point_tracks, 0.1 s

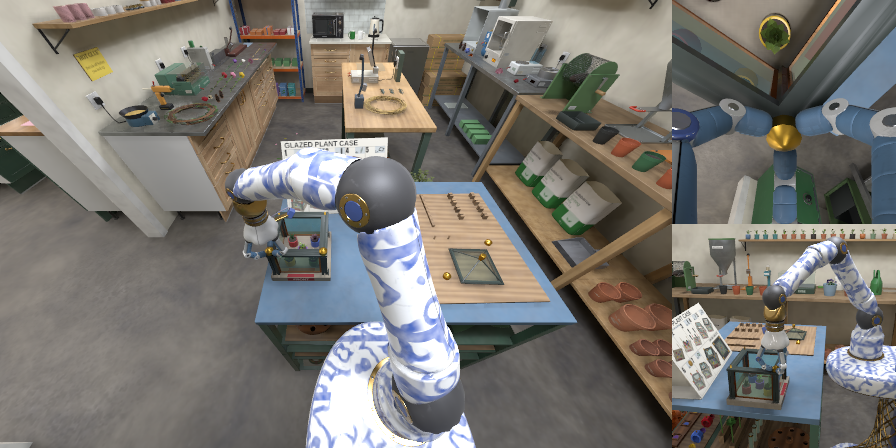R -198 84 672, 0 66 75, 8 75 -66, 21, tips 0 -18 133, 16 9 133, -16 10 133. Base. Head 0 49. Camera 1605, 0 -66 -75
0: (258.8, 224.9, 0.581)
1: (269.8, 245.4, 0.685)
2: (268.3, 256.9, 0.658)
3: (0.000, -0.018, 0.133)
4: (0.016, 0.009, 0.133)
5: (-0.016, 0.010, 0.133)
base: (0.000, 0.000, 0.000)
head: (0.000, 0.849)

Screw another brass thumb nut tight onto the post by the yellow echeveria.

0: (258.7, 225.0, 0.582)
1: (271.5, 248.0, 0.679)
2: (266.5, 254.4, 0.664)
3: (0.000, -0.013, 0.129)
4: (0.007, 0.005, 0.127)
5: (-0.008, 0.004, 0.127)
head: (-0.002, 0.849)
